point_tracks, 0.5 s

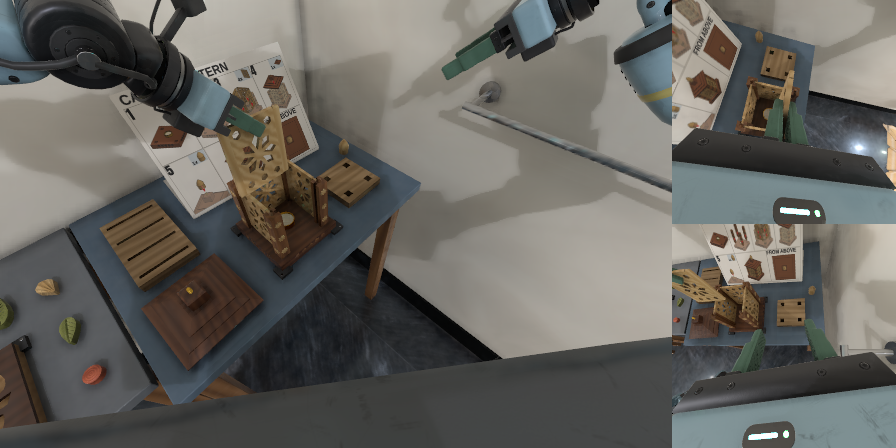R 191 -252 433, -60 13 79, 55 -65 52, 55. L -126 -149 422, 45 8 89, 73 54 -42, 6. Base. Head -7 52. Camera 551, 0 -62 -79
0: (551.5, 2.6, 0.339)
1: (449.9, 69.8, 0.414)
2: (465.3, 52.9, 0.453)
10: (175.6, 83.3, 0.316)
11: (256.9, 128.2, 0.417)
12: (246.7, 121.5, 0.428)
base: (0.000, 0.000, 0.000)
head: (-0.122, 0.908)

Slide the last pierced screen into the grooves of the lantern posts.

0: (551.6, 2.8, 0.339)
1: (450.0, 69.9, 0.414)
2: (465.3, 53.0, 0.453)
10: (225.6, 101.8, 0.332)
11: (290.9, 139.6, 0.434)
12: (282.6, 134.3, 0.443)
